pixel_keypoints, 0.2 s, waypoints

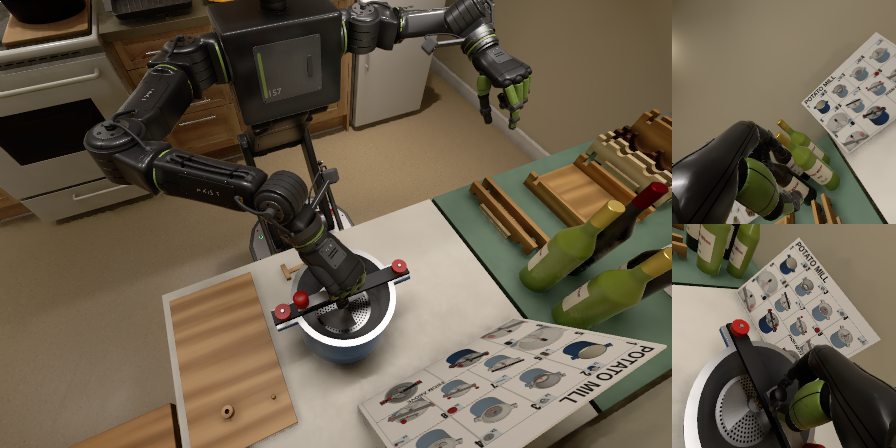R 12 114 615, -1 59 81, 82 46 -33, 5, tips 16 33 124, 16 61 125, 7 45 63, -10 43 56, -22 42 51. L 336 -212 669, 28 81 51, -34 -41 84, 31, tips 15 -15 124, 16 -78 126, 6 -43 74, -10 -40 66, -21 -39 60. Base. Camera 759, 0 -58 -81

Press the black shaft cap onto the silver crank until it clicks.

R507541505501586503510594506t500512496i501488496r500500500l500500500 L660251500652342503673348496t500499500i500500500m500500500r500500500l500500500 B500500500
